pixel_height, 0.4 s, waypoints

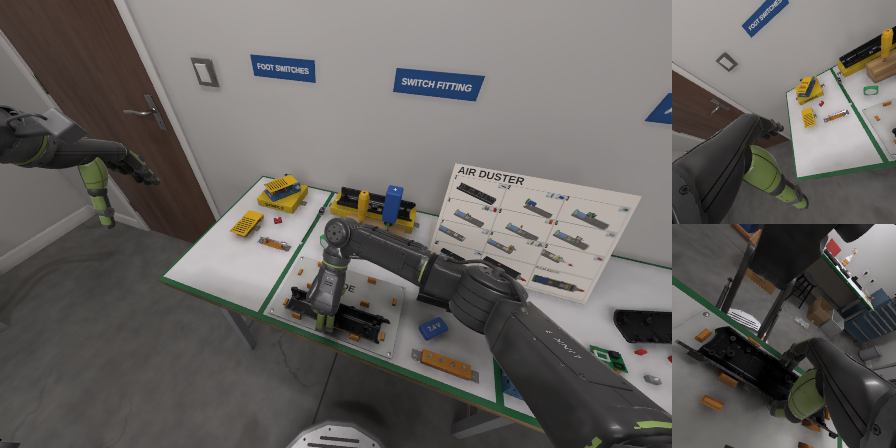R -10 605 288, -1 100 3, -35 3 -94, 50, tips 14 13 124, 24 78 125, 6 78 125, -10 42 56, -22 41 51. L -360 280 345, 0 100 0, -7 0 -100, 96, tips 15 12 123, 21 -106 124, 4 -106 125, -13 -107 122, -28 -104 102. Base. Camera 636, 0 70 71, 100 0 0

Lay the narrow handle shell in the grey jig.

R331313030500500500503t500498500i500502500m500502500r500499500l501499501 L131198356
